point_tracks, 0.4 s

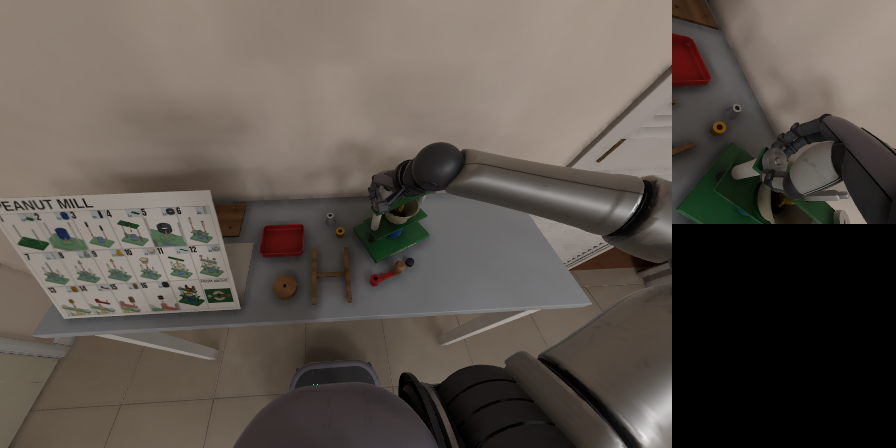R 102 -46 524, 1 60 80, -38 -74 56, 21, tips 13 22 104, 20 55 105, 5 56 105, -9 35 47. Base. Head -4 54. Camera 574, 0 -59 -81
0: (388.3, 161.2, 0.428)
1: (383.2, 209.6, 0.512)
2: (374.6, 197.6, 0.535)
3: (0.013, 0.022, 0.104)
4: (0.020, 0.055, 0.105)
5: (0.005, 0.056, 0.105)
6: (-0.009, 0.035, 0.047)
base: (0.000, 0.000, 0.000)
head: (-0.066, 0.942)

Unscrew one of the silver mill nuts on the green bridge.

0: (388.9, 161.2, 0.427)
1: (383.4, 205.6, 0.519)
2: (374.3, 200.0, 0.529)
3: (0.015, 0.047, 0.095)
4: (0.018, 0.043, 0.101)
5: (0.004, 0.043, 0.100)
